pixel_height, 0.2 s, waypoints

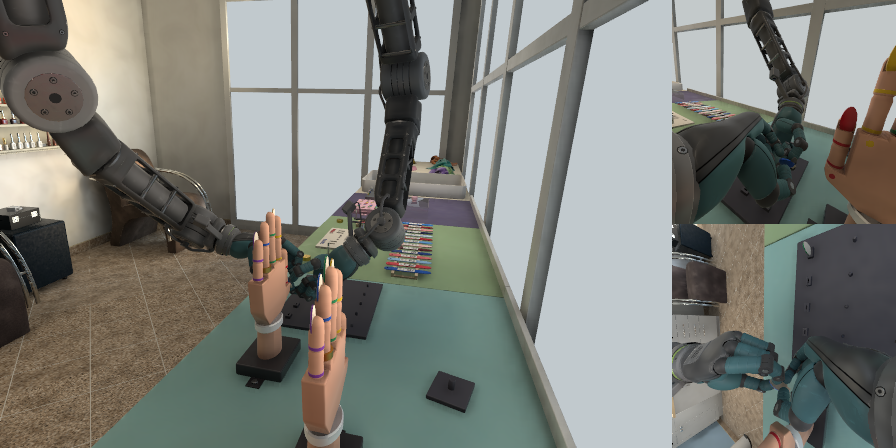R -87 330 701, -83 10 -54, -19 87 46, 1, tips 18 34 107, 19 57 108, 6 44 65, -10 42 58. L -86 326 713, 55 67 -50, -81 27 -52, 6, tips 17 -32 106, 18 -62 108, 6 -43 74, -10 -40 66. Camera 425, 1 28 96, 100 -2 0

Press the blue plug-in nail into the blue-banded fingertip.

R287284095500500500499t501505498i501498498m500500500r500500500 L287280099500500500496t500495500i500505500m500500500r500501500
